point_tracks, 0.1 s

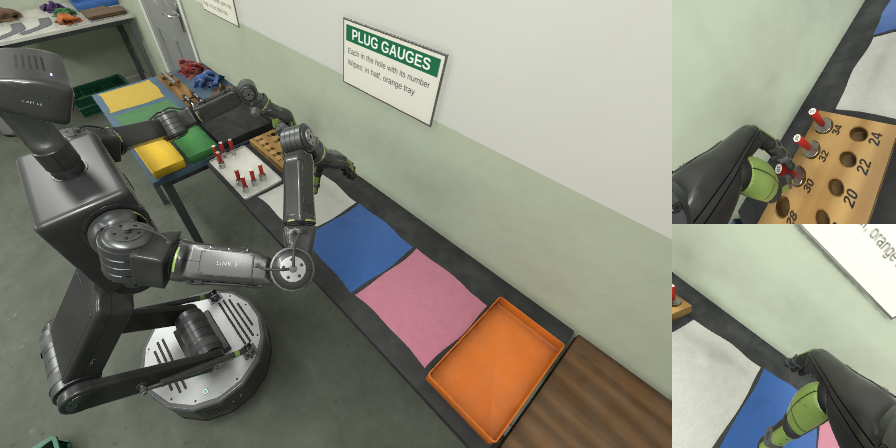R -14 -124 925, 1 66 75, 77 -49 41, 96, tips 15 -12 123, 21 106 124, 4 106 125, -13 107 122, -28 104 102. L -200 -351 1269, 4 64 77, -98 16 -9, 6, tips 14 -36 124, 23 -51 124, 8 -64 127, -10 -43 56, -22 -42 51. Base. Camera 794, -1 -66 -75
0: (328.9, 146.1, 0.835)
1: (314.3, 189.5, 0.901)
2: (345.0, 172.3, 0.949)
3: (0.015, -0.012, 0.123)
4: (0.021, 0.106, 0.124)
5: (0.004, 0.106, 0.125)
6: (-0.013, 0.107, 0.122)
7: (-0.028, 0.104, 0.102)
10: (280.1, 107.8, 1.177)
11: (281.9, 135.7, 1.268)
12: (288.4, 134.8, 1.270)
13: (0.014, -0.036, 0.124)
14: (0.023, -0.051, 0.124)
15: (0.008, -0.064, 0.127)
16: (-0.010, -0.043, 0.056)
17: (-0.022, -0.042, 0.051)
base: (0.000, 0.000, 0.000)

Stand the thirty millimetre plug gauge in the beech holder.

0: (328.9, 146.1, 0.835)
1: (314.3, 189.5, 0.901)
2: (345.1, 172.2, 0.949)
10: (280.1, 107.8, 1.177)
11: (279.4, 136.1, 1.267)
12: (290.9, 134.5, 1.272)
13: (0.014, -0.026, 0.124)
14: (0.025, -0.068, 0.125)
15: (0.008, -0.072, 0.126)
16: (-0.010, -0.041, 0.058)
17: (-0.022, -0.041, 0.054)
